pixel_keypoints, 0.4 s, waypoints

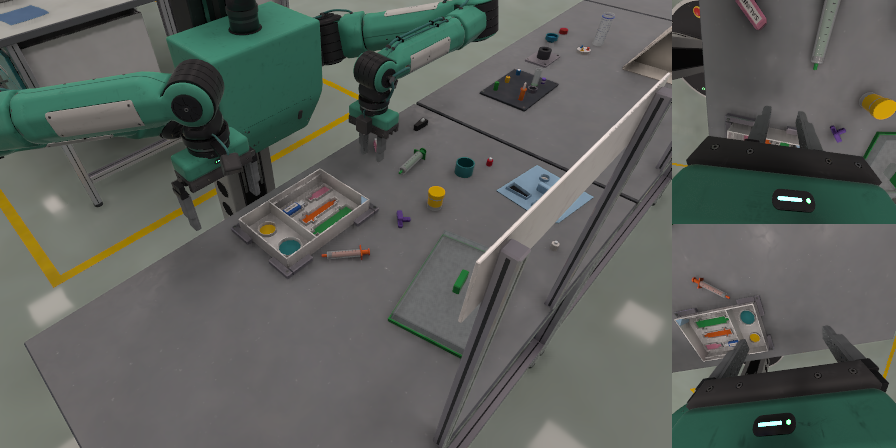R -188 -34 761, 3 70 71, -72 51 -47, 110. L 88 -175 1092, 2 70 71, 75 45 -48, 38. Base. Camera 749, -3 -70 -71

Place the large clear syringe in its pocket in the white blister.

R373382500420442500356497500 L582315556587382553568371551 B500500500
